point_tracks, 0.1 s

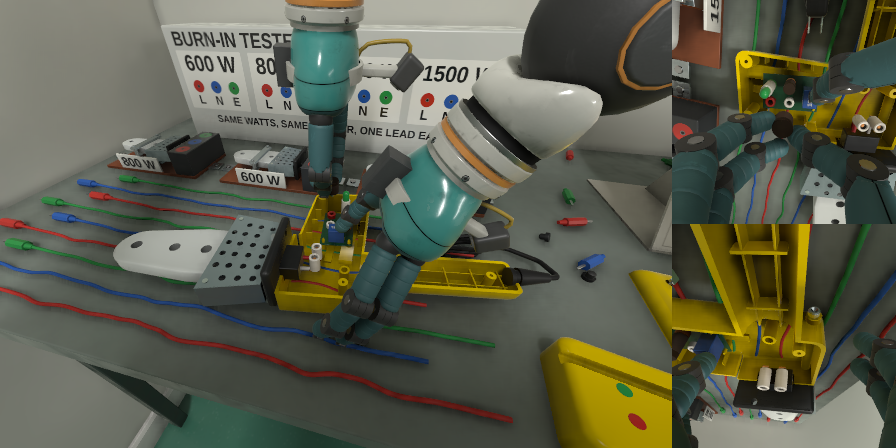R 6 45 266, -51 56 65, -7 73 -68, 110, tips 0 -64 145, 12 63 147, -12 63 147. L -13 -53 307, -3 70 71, -8 71 -70, 3, tips 0 11 146, 12 -15 147, -12 -3 145. Base. Head 14 40. Camera 246, 0 -77 -64
0: (427.5, 192.5, 0.187)
1: (343.7, 221.4, 0.310)
2: (336.0, 331.6, 0.221)
3: (0.000, -0.064, 0.145)
4: (0.012, 0.063, 0.147)
5: (-0.012, 0.063, 0.147)
10: (323.9, 62.5, 0.222)
11: (323.1, 184.3, 0.299)
12: (325.3, 172.8, 0.315)
13: (0.000, 0.011, 0.146)
14: (0.012, -0.015, 0.147)
15: (-0.012, -0.003, 0.145)
base: (0.000, 0.000, 0.000)
head: (0.237, 0.697)

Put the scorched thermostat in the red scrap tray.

0: (426.2, 197.0, 0.194)
1: (346.4, 234.9, 0.311)
2: (339.5, 328.3, 0.227)
3: (0.000, -0.056, 0.147)
10: (324.2, 63.2, 0.223)
11: (323.5, 183.5, 0.301)
12: (325.3, 173.7, 0.315)
13: (0.000, 0.007, 0.144)
14: (0.012, -0.007, 0.144)
